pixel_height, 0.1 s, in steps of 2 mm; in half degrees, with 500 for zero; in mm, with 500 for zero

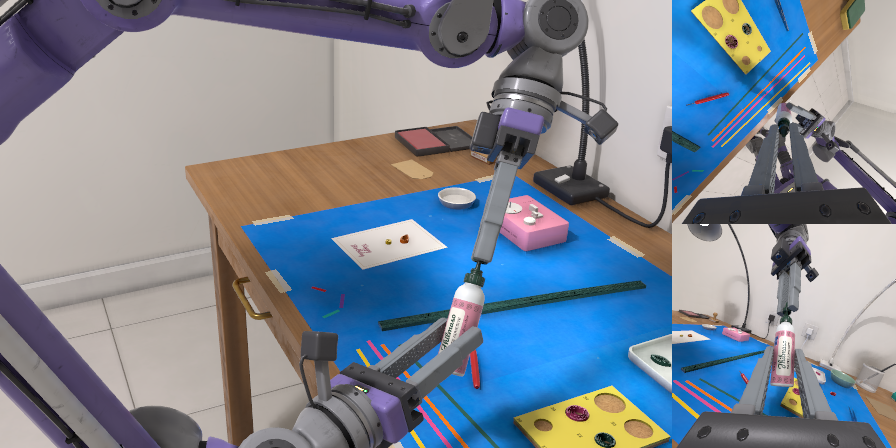R 118 457 630, 71 -12 69, 65 -23 -72, 29. L 149 387 680, -28 80 -52, -8 -56 -82, 15. Camera 1339, 0 47 88, 100 0 0

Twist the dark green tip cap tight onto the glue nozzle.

R454334441500500500495 L481254474500500500499
